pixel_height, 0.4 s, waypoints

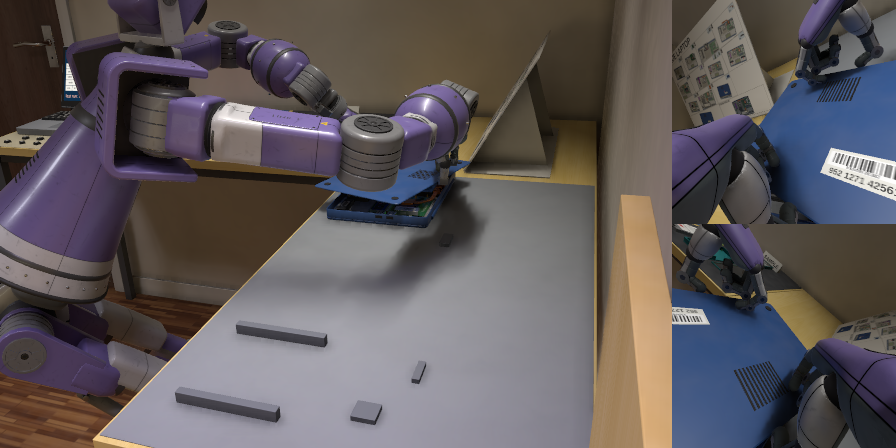R 192 469 1303, 1 100 9, 7 -9 99, 27, tips 15 18 106, 16 76 108, 6 44 75, -10 40 66. L 49 469 1414, 7 100 3, -96 7 -27, 27, tips 16 -17 106, 16 -76 108, 6 -44 74, -10 -40 66. Base. Camera 514, -2 39 92, 100 5 0

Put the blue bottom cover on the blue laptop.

R439175044500469500499t504500499i500500500m500500500r500500501 L360168045500468500499t504500498i500500500m500500500r500500500 B500500500
